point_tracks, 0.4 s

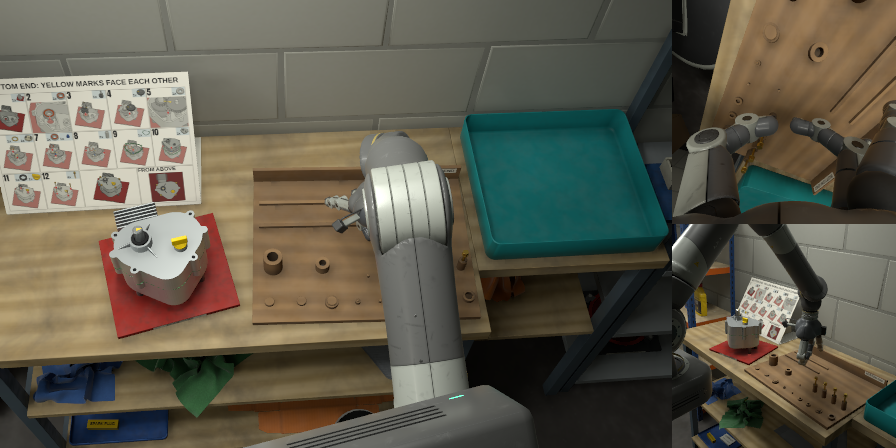R 76 40 1553, -4 55 84, -51 -73 45, 14, tips 0 -19 158, 30 124 157, 0 18 160, -30 119 162. Base. Camera 1441, 4 -54 -84
0: (378.2, 209.1, 1.452)
1: (377.3, 249.1, 1.545)
2: (368.3, 236.5, 1.560)
3: (0.000, -0.019, 0.158)
4: (0.030, 0.124, 0.157)
5: (0.000, 0.018, 0.160)
6: (-0.030, 0.119, 0.162)
base: (0.000, 0.000, 0.000)

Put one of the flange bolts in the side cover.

0: (405.9, 214.8, 1.478)
1: (403.7, 253.4, 1.571)
2: (394.2, 241.2, 1.586)
3: (0.000, -0.020, 0.159)
6: (-0.030, 0.124, 0.157)
